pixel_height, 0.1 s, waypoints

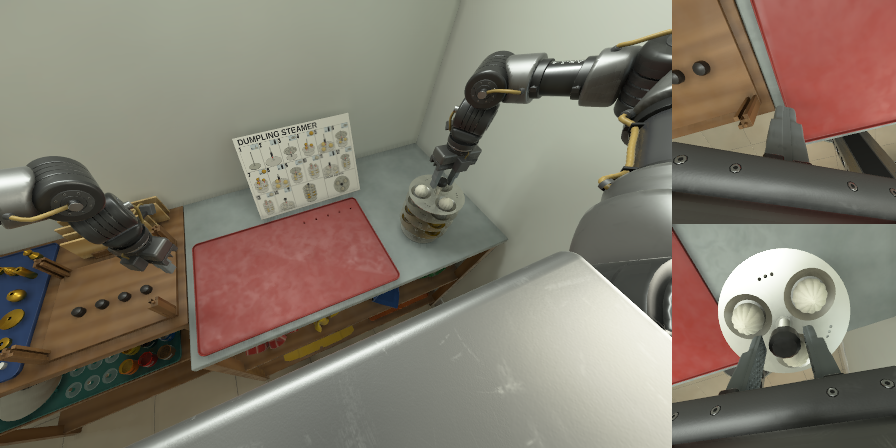R 314 505 516, 0 100 0, 97 0 25, 42. L -423 558 264, 0 100 0, 99 0 -14, 0. Base. Head -22 54. Camera 745, 0 81 58, 100 0 0

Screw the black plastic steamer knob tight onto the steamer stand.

R441181240500496500500 L168267187500501500501 B500500500 E496499
